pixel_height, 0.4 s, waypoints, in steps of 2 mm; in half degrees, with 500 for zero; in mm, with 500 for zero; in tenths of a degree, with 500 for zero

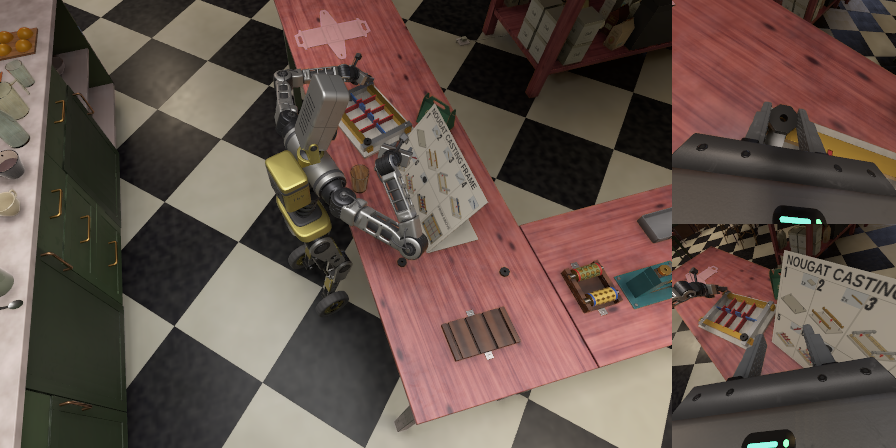R 203 1263 1032, 36 53 77, 91 0 -43, 52. L 112 1526 1707, 60 62 51, 65 0 -76, 35. Base. Camera 2547, -3 87 49, 100 3 0

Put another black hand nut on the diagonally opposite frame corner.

R401147642 L368078506500500500490 B500500500
